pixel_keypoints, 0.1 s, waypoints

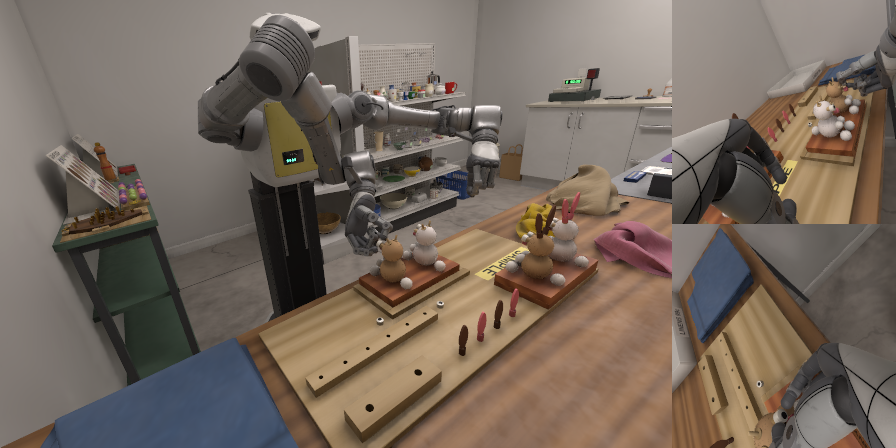R 97 45 689, 53 53 -67, -55 81 21, 8, tips 17 33 122, 18 68 125, 7 47 75, -11 44 67. L 363 -78 849, -12 96 25, 19 -23 95, 9, tips 17 -33 122, 18 -69 124, 7 -47 80, -11 -43 71. Base. Camera 441, -9 -91 -39

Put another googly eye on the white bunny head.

R513487500548520499538539501t500500500i500501500m500500503r500499504 L643388502632454496634456505t499500500i500500500m500500500r500500499 B500500500
